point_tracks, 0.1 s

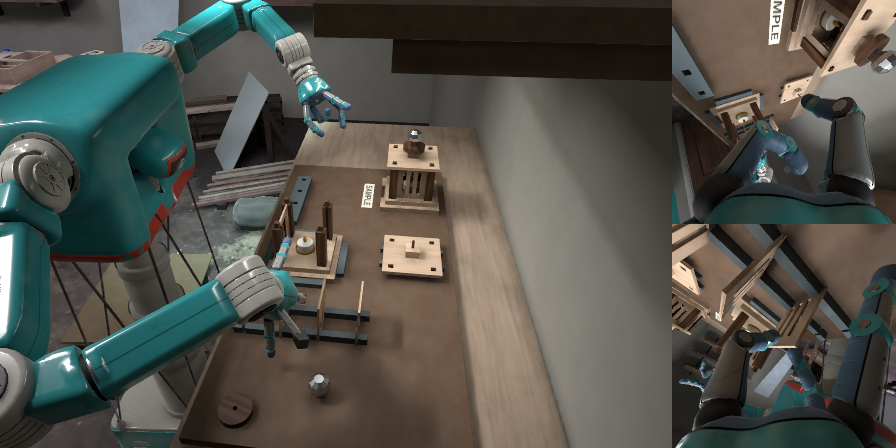R -98 127 780, 7 20 98, -99 -11 9, 17, tips 0 -15 123, 96 0 109, 0 15 123, -96 0 109. L -11 -236 1090, 45 89 -1, 77 -38 51, 54, tips 0 33 124, -17 0 79, 0 -33 124, -94 0 111. Camera 671, -1 -81 -59
0: (264.4, 292.1, 0.662)
1: (289.7, 296.7, 0.778)
2: (269.3, 294.1, 0.781)
3: (0.000, -0.015, 0.123)
4: (0.096, 0.000, 0.109)
5: (0.000, 0.015, 0.123)
6: (-0.096, 0.000, 0.109)
10: (308.7, 83.4, 1.091)
11: (342.0, 122.9, 1.109)
12: (318.8, 131.0, 1.071)
13: (0.000, 0.033, 0.124)
14: (-0.017, 0.000, 0.079)
15: (0.000, -0.033, 0.124)
16: (-0.094, 0.000, 0.111)

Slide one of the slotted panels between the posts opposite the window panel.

0: (265.3, 293.2, 0.669)
1: (288.1, 297.3, 0.785)
2: (272.4, 295.4, 0.787)
3: (0.000, -0.010, 0.123)
5: (0.000, 0.009, 0.123)
10: (308.6, 83.3, 1.091)
11: (341.8, 122.8, 1.108)
12: (318.8, 130.9, 1.071)
15: (0.000, -0.034, 0.124)
16: (-0.097, 0.000, 0.108)
